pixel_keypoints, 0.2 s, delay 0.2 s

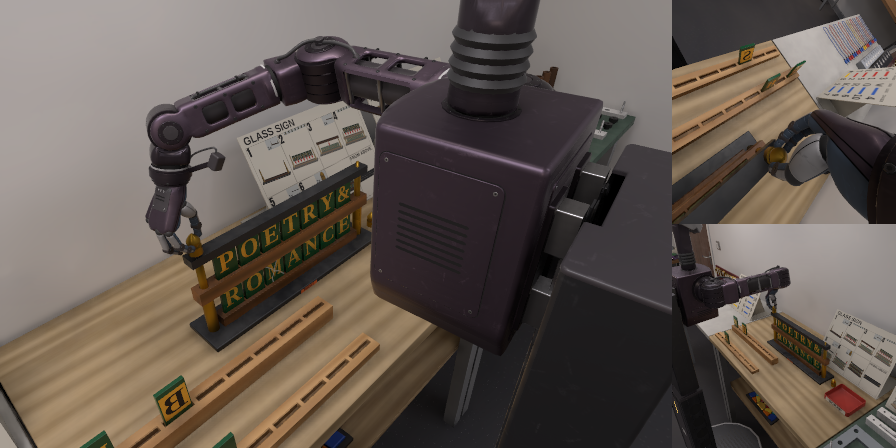R -253 27 810, 21 54 82, -44 80 -41, 19, tips 13 24 104, 21 54 105, 6 57 105, -8 35 47, -18 35 43. Base. Camera 729, -1 -82 -58

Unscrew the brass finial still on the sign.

R348463497356513498359530504t501520493i497490497m500487495r499501499l500500500 B500500500
